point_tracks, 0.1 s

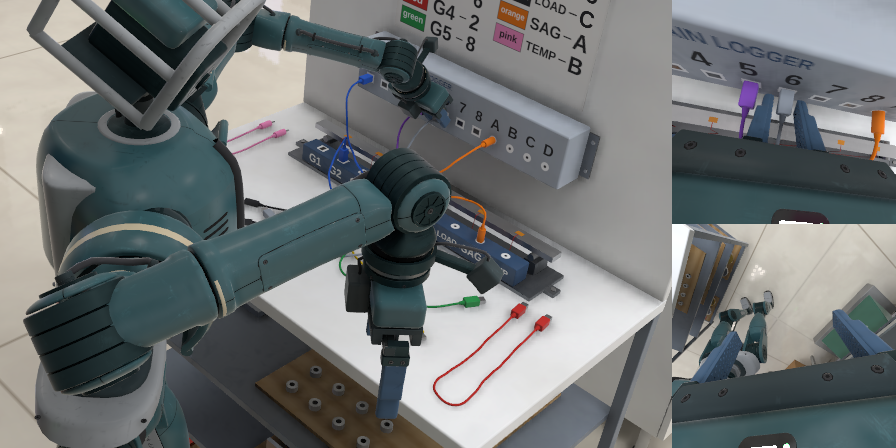R 46 141 1005, -8 82 56, 5 57 -82, 110. L 196 -207 1924, 42 38 83, 70 44 -56, 26. Base. Camera 1090, 8 -82 -56
0: (395.0, 268.2, 0.938)
1: (375.6, 320.9, 1.059)
2: (386.8, 409.0, 0.952)
10: (414.4, 85.5, 1.825)
11: (445.1, 120.7, 1.911)
12: (427.1, 111.6, 1.937)
base: (0.000, 0.000, 0.000)

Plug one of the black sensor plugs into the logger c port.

0: (394.9, 268.3, 0.938)
1: (375.5, 321.0, 1.059)
2: (386.7, 409.1, 0.952)
10: (413.3, 83.9, 1.820)
11: (444.2, 119.2, 1.907)
12: (426.2, 110.2, 1.932)
